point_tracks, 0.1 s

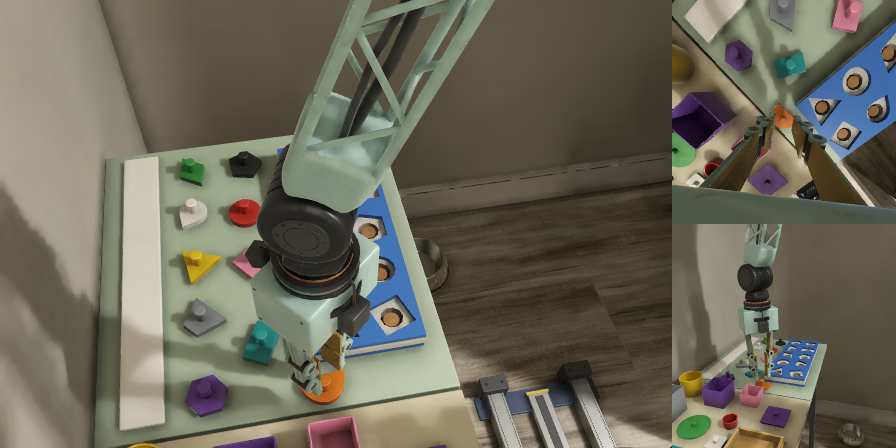R -19 185 866, 1 61 79, 63 -62 47, 34. Camera 1644, 0 -62 -79
0: (318.0, 319.5, 0.771)
1: (307.2, 380.1, 0.854)
2: (333.5, 350.3, 0.879)

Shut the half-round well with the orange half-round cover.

0: (318.3, 319.6, 0.774)
1: (306.9, 380.4, 0.855)
2: (333.6, 351.1, 0.881)
